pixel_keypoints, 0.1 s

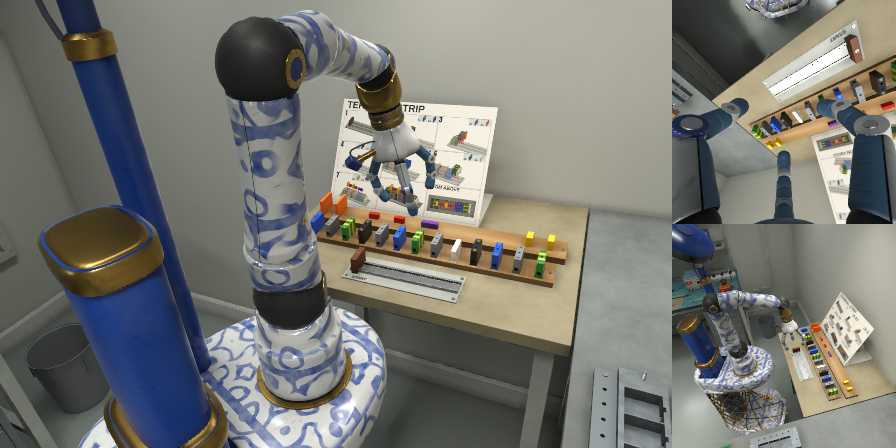R 138 -56 938, 31 81 49, -1 -51 86, 85, tips 0 -53 147, 43 25 147, -43 25 147. Base. Camera 675, -9 -85 -51

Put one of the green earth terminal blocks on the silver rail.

R540379557558475562559442540t500501500i501500500m499500500 B500500500
